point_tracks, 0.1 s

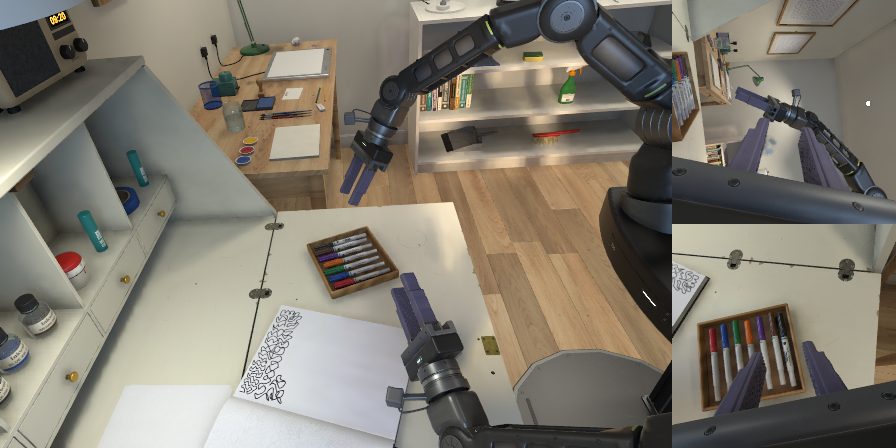R 34 -72 1082, -39 82 42, -36 -55 75, 44. L 118 110 773, -26 -77 59, 25 -64 -73, 36. Camera 758, -8 -78 -61
0: (370.1, 149.3, 1.032)
1: (354.3, 200.1, 1.058)
2: (344.2, 186.7, 1.106)
10: (429.7, 351.4, 0.703)
11: (409.0, 277.7, 0.753)
12: (397.3, 295.1, 0.794)

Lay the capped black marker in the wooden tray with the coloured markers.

done
